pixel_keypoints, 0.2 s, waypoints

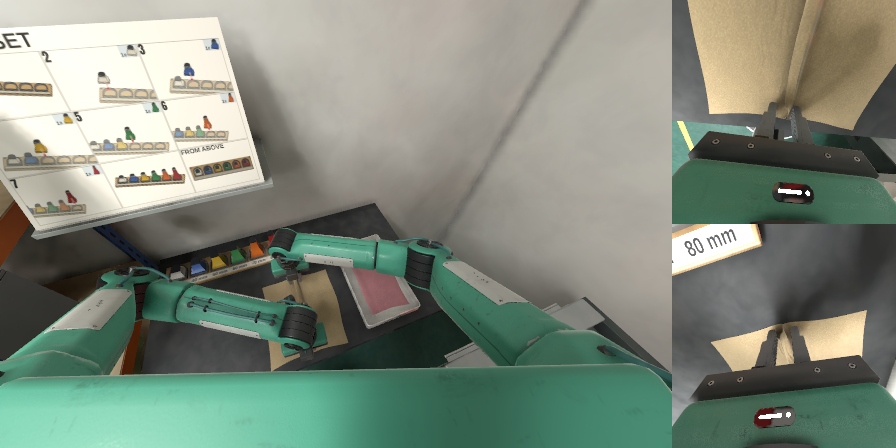R -143 192 779, 0 65 76, 96 -21 18, 21. L -81 354 641, 0 64 77, 96 -21 18, 22. Base. Camera 731, 0 -65 -76

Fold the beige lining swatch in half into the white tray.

R453555503453583504462580502 L467668504477680503466686506 B500500500
